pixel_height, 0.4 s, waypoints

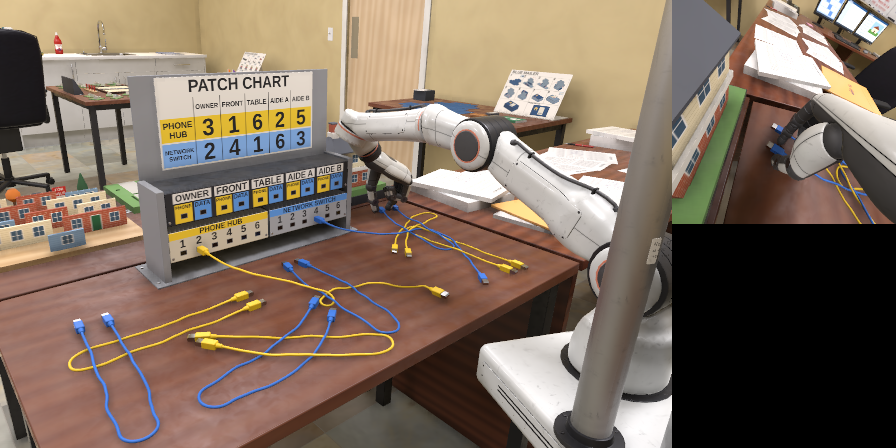R 151 487 1441, -7 98 18, 93 0 38, 10, tips 21 44 177, 26 88 179, 6 62 105, -15 57 94, -30 56 84. Base. Camera 508, 1 36 93, 100 -2 0

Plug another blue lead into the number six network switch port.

R383206017500503500490t500509499i502492500m499500500r500500500l500500500 B500500500
